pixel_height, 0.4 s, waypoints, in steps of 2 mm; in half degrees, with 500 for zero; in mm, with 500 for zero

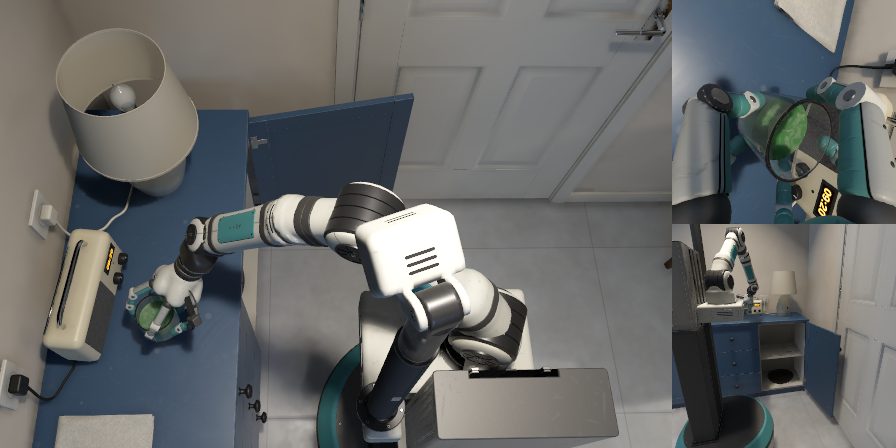R -338 1332 374, -51 77 -40, -77 -19 61, 78, tips 0 -46 146, 49 -17 146, 29 42 146, -26 36 146, -51 -17 146. Camera 2237, 2 91 40, 100 -3 0

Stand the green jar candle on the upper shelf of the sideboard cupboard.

R225291453501511499485t500512497i480511496m491480495r512487495l521507495
